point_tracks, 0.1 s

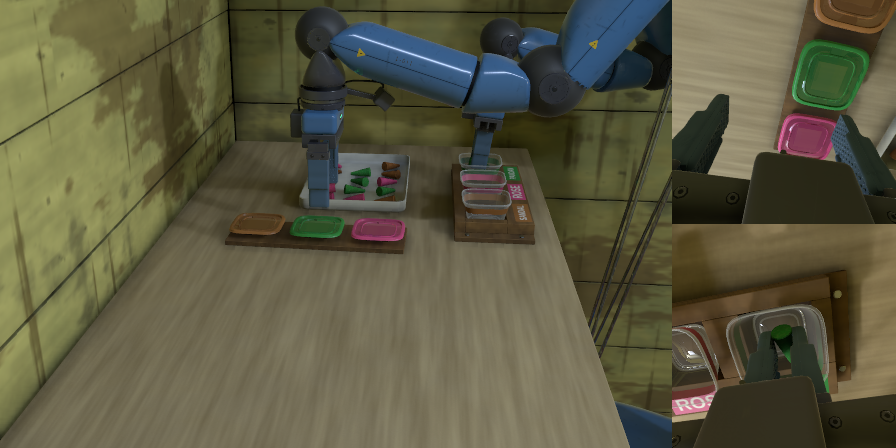R 265 -119 1532, -11 91 40, 12 -38 92, 16. L -18 -56 1229, 1 92 38, 12 -38 92, 94. Base. Camera 520, -1 -93 -38
0: (489.7, 96.1, 1.485)
1: (478.2, 162.1, 1.516)
2: (477.4, 156.0, 1.549)
10: (322.1, 106.5, 1.183)
11: (328.0, 173.0, 1.281)
12: (317.7, 198.9, 1.176)
base: (0.000, 0.000, 0.000)

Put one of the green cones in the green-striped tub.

0: (488.9, 107.2, 1.493)
1: (477.4, 173.1, 1.521)
2: (476.5, 166.2, 1.559)
10: (321.5, 106.9, 1.183)
11: (327.6, 173.4, 1.281)
12: (317.2, 199.3, 1.177)
